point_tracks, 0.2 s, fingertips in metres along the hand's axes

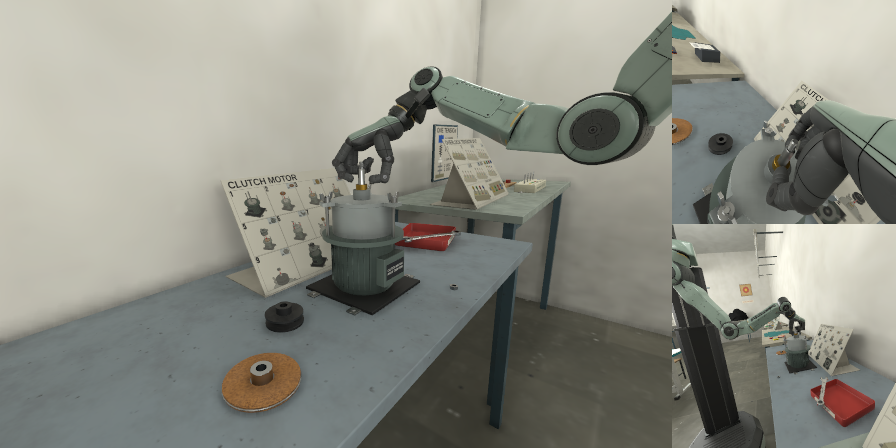R 57 -90 715, -12 99 1, -97 -12 22, 18, tips 22 30 128, 23 83 130, 8 52 90, -13 48 80. Base. Camera 337, -4 -97 -24
0: (366.2, 130.7, 0.714)
1: (368.3, 184.1, 0.711)
2: (351.7, 182.6, 0.719)
3 thumb: (0.022, 0.030, 0.128)
4 index: (0.023, 0.083, 0.130)
5 middle: (0.008, 0.052, 0.090)
6 ring: (-0.013, 0.048, 0.080)
base: (0.000, 0.000, 0.000)

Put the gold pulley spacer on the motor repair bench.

0: (366.8, 135.8, 0.716)
1: (368.7, 189.1, 0.714)
2: (352.2, 187.5, 0.722)
4 index: (0.022, 0.083, 0.131)
5 middle: (0.008, 0.052, 0.089)
